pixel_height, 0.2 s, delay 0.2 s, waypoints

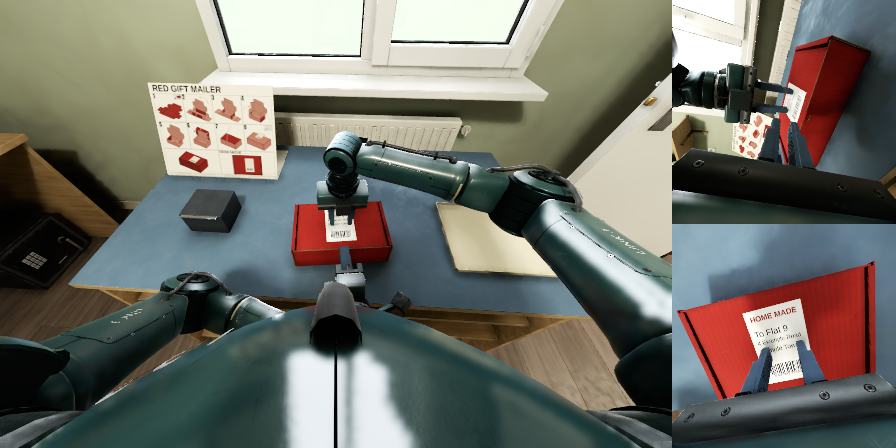R 13 439 383, -1 99 10, 100 0 6, 35. L 18 410 257, -6 21 98, 2 98 -21, 12. Base. Head 0 50. Camera 532, 0 77 64, 100 0 0

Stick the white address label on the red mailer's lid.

R341232081500500500500 L343255122500501500500 B500500500 E499500
